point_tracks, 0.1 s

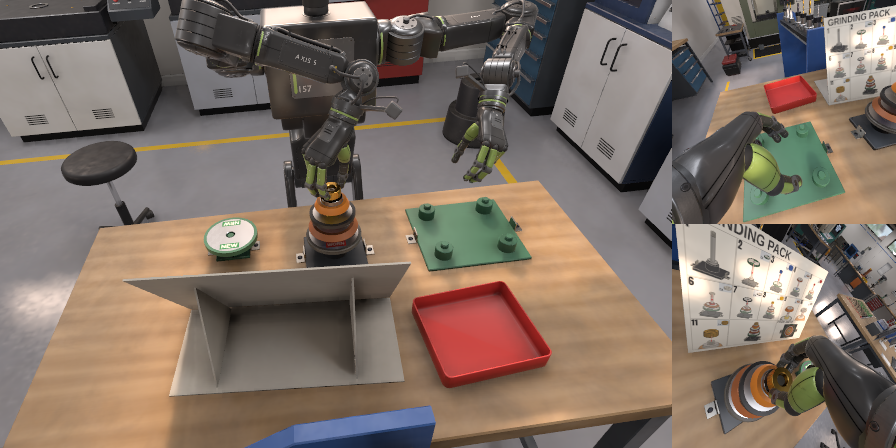R -10 -74 890, 4 75 66, -69 50 -52, 31, tips 18 23 124, 24 68 125, 5 69 124, -10 40 62, -21 39 56. L 293 -131 990, -43 74 52, -21 -64 74, 62, tips 15 -8 125, 24 -85 125, 6 -85 125, -10 -40 66, -21 -39 60. Base. Camera 723, -4 -75 -66
0: (327.3, 136.1, 0.810)
1: (338.8, 181.7, 0.903)
2: (321.7, 192.9, 0.877)
3: (0.018, 0.023, 0.124)
4: (0.024, 0.068, 0.125)
5: (0.005, 0.069, 0.124)
6: (-0.010, 0.040, 0.062)
7: (-0.021, 0.039, 0.056)
10: (494.7, 120.9, 0.928)
11: (455.0, 156.7, 1.020)
12: (470.4, 175.9, 0.960)
13: (0.015, -0.008, 0.125)
14: (0.024, -0.085, 0.125)
15: (0.006, -0.085, 0.125)
16: (-0.010, -0.040, 0.066)
17: (-0.021, -0.039, 0.060)
base: (0.000, 0.000, 0.000)

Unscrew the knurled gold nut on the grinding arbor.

0: (326.8, 135.7, 0.811)
1: (331.9, 181.8, 0.904)
2: (327.1, 192.0, 0.878)
3: (0.016, 0.048, 0.117)
4: (0.023, 0.056, 0.122)
5: (0.005, 0.056, 0.120)
6: (-0.010, 0.040, 0.059)
7: (-0.020, 0.040, 0.054)
10: (494.7, 120.8, 0.928)
11: (454.9, 156.6, 1.020)
12: (470.3, 175.9, 0.960)
13: (0.015, -0.008, 0.124)
14: (0.024, -0.084, 0.125)
16: (-0.010, -0.040, 0.067)
